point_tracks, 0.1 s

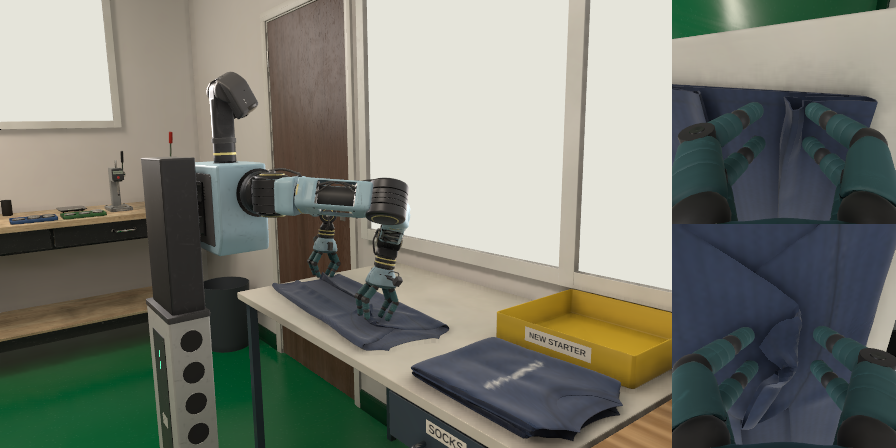R 109 254 1491, -20 98 5, -87 -15 -47, 52, tips 18 -34 131, 19 34 131, -19 34 131, -19 -34 131. L -48 182 1962, -9 99 9, 88 3 47, 37, tips 19 27 131, 19 -26 131, -19 -26 131, -19 27 131. Base. Camera 532, -3 -99 -16
0: (382.0, 271.5, 1.486)
1: (383.9, 313.6, 1.508)
2: (362.7, 311.8, 1.475)
3: (0.018, -0.034, 0.131)
4: (0.019, 0.034, 0.131)
5: (-0.019, 0.034, 0.131)
6: (-0.019, -0.034, 0.131)
10: (324.8, 240.1, 1.951)
11: (328.8, 271.8, 1.975)
12: (315.2, 272.0, 1.949)
13: (0.019, 0.027, 0.131)
14: (0.019, -0.026, 0.131)
15: (-0.019, -0.026, 0.131)
16: (-0.019, 0.027, 0.131)
base: (0.000, 0.000, 0.000)

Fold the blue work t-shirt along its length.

0: (377.3, 272.5, 1.479)
1: (377.7, 315.3, 1.499)
2: (356.5, 312.3, 1.465)
5: (-0.019, 0.035, 0.131)
6: (-0.019, -0.035, 0.131)
10: (324.5, 240.4, 1.950)
11: (326.5, 272.6, 1.971)
12: (312.9, 271.7, 1.944)
15: (-0.019, -0.027, 0.131)
